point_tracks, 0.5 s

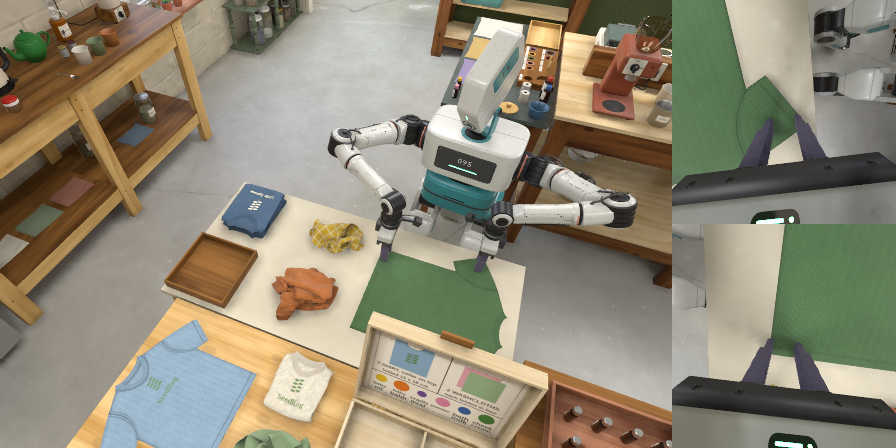R 176 102 1488, 0 64 76, -38 71 -60, 38. L 495 136 1459, 0 64 77, 37 -71 60, 38. Base. Camera 2018, 0 -64 -76
0: (388.2, 230.6, 1.396)
1: (387.5, 246.0, 1.505)
2: (382.4, 258.4, 1.470)
10: (488.1, 241.2, 1.368)
11: (479.8, 256.0, 1.477)
12: (476.9, 268.9, 1.442)
base: (0.000, 0.000, 0.000)

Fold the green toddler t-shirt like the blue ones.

0: (388.2, 231.1, 1.397)
1: (387.2, 246.9, 1.504)
2: (382.6, 258.0, 1.473)
10: (487.9, 241.5, 1.369)
11: (479.6, 256.4, 1.478)
12: (476.8, 269.1, 1.444)
